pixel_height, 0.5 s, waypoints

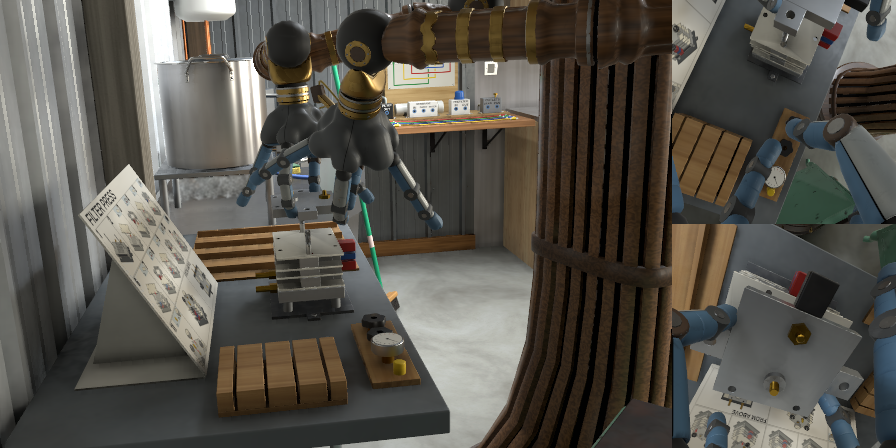R -74 287 1289, 4 100 0, -26 1 -97, 124, tips 0 -74 179, 124 0 174, 0 69 179, -123 0 175. L 4 254 1069, -13 88 45, 27 -41 87, 14, tips 0 16 179, 146 0 158, 1 -17 179, -140 0 163. Base. Camera 484, -1 25 97, 100 4 0

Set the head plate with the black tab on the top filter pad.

R303206182499500500485t500525496i505500497m501463491r494500496 L329220222451542496499i500500500r494500494 B500500500
